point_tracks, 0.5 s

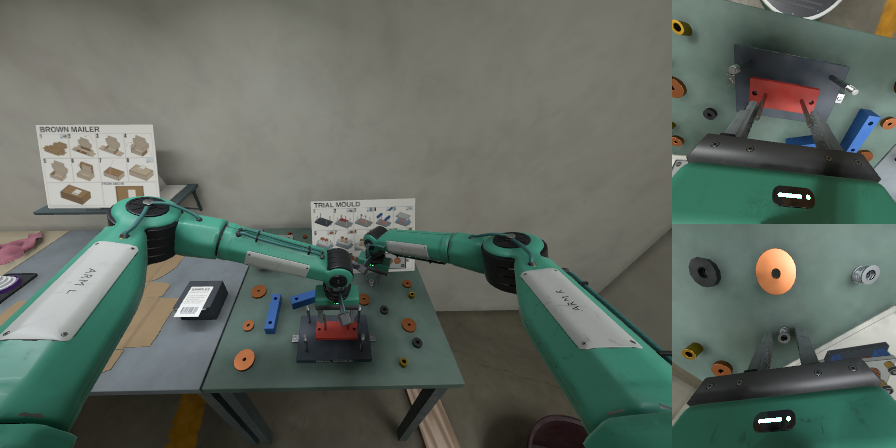R 138 218 868, 1 80 59, -92 -23 33, 34. L 2 269 643, 0 80 60, -100 0 -1, 76. Base. Camera 717, 0 -81 -59
0: (373.6, 257.1, 0.797)
1: (377.5, 281.4, 0.860)
2: (364.0, 277.1, 0.877)
10: (336.0, 290.6, 0.572)
11: (319.0, 316.8, 0.643)
12: (352.3, 316.5, 0.644)
base: (0.000, 0.000, 0.000)

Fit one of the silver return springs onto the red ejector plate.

0: (373.5, 258.4, 0.801)
1: (377.3, 282.5, 0.863)
2: (364.0, 278.1, 0.881)
10: (333.0, 292.4, 0.576)
11: (317.7, 318.2, 0.646)
12: (347.4, 317.9, 0.649)
